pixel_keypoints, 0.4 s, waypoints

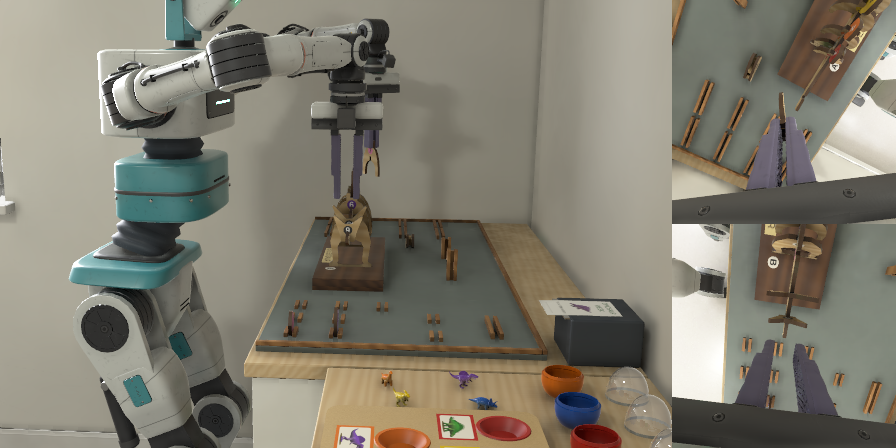R 20 -60 1518, -1 98 21, 100 2 -7, 24. L 86 -196 1949, 0 98 21, -85 11 -52, 6. Base. Camera 466, 1 -98 -20

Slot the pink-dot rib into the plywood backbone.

R504415412491517414516518413 L521274422519356422524355424 B500500500
